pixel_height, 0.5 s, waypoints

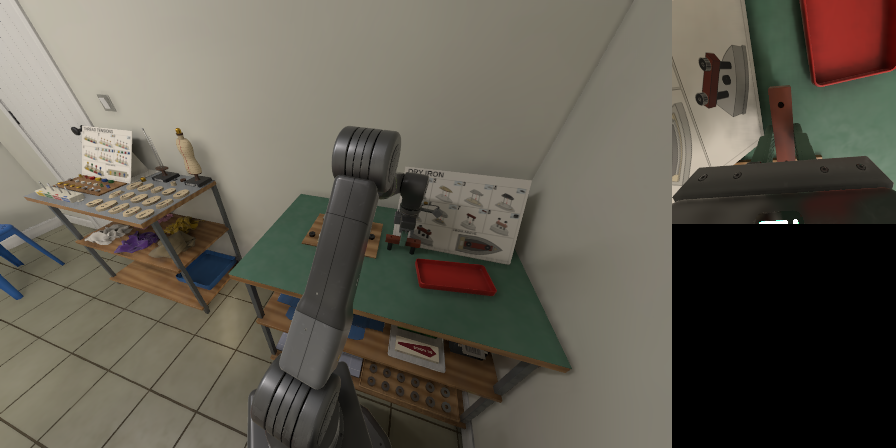R 249 547 636, 0 100 0, -28 0 -96, 25. Camera 603, 0 60 80, 100 0 0

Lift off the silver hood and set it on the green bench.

R403236072500500500518
